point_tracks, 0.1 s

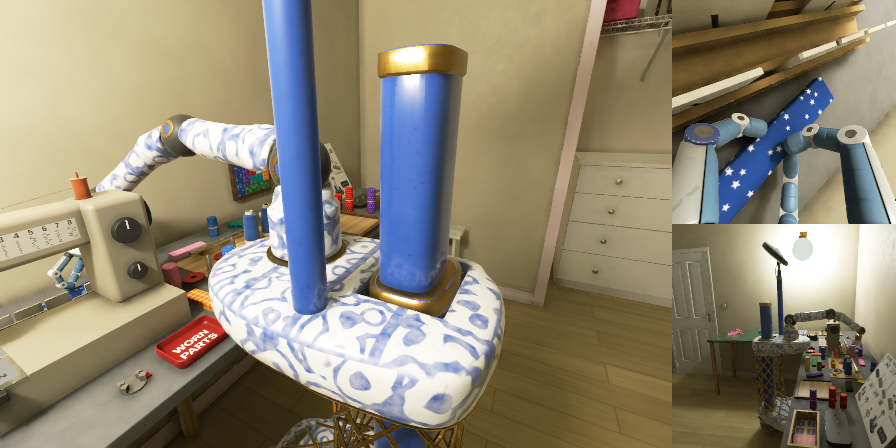R -663 173 807, -17 96 -22, -97 -20 -14, 26, tips 0 -29 136, 8 5 123, -17 19 132. Base. Camera 437, -4 -94 -34
0: (87.7, 245.2, 0.833)
1: (81.7, 293.3, 0.811)
2: (61.6, 290.1, 0.804)
3: (0.000, -0.029, 0.136)
4: (0.008, 0.005, 0.123)
5: (-0.017, 0.019, 0.132)
base: (0.000, 0.000, 0.000)

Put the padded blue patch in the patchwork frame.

0: (85.0, 235.7, 0.824)
1: (75.4, 283.5, 0.800)
2: (61.9, 281.3, 0.796)
3: (0.000, -0.018, 0.127)
4: (0.011, 0.007, 0.128)
5: (-0.014, 0.002, 0.128)
